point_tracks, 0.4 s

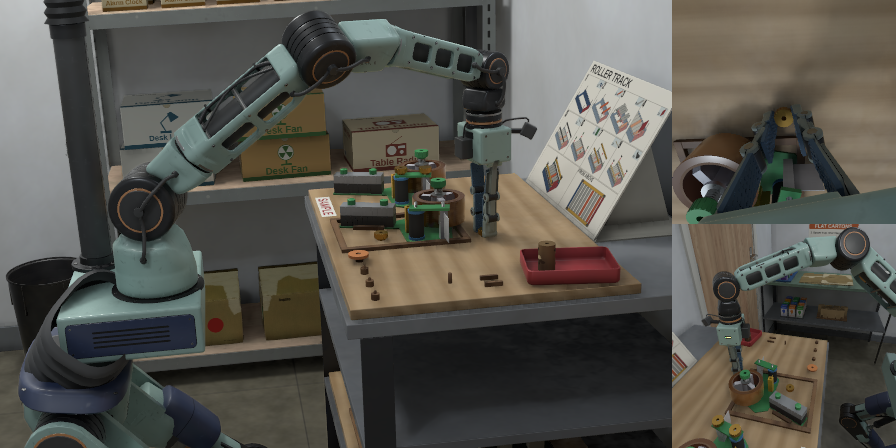R 271 -2 1824, 6 95 31, 34 27 -90, 23. Base. Camera 614, -5 -95 -31
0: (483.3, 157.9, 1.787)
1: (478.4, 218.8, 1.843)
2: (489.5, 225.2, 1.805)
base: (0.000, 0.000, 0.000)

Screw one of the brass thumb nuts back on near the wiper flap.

0: (480.3, 129.7, 1.770)
1: (476.5, 192.6, 1.822)
2: (485.7, 197.3, 1.792)
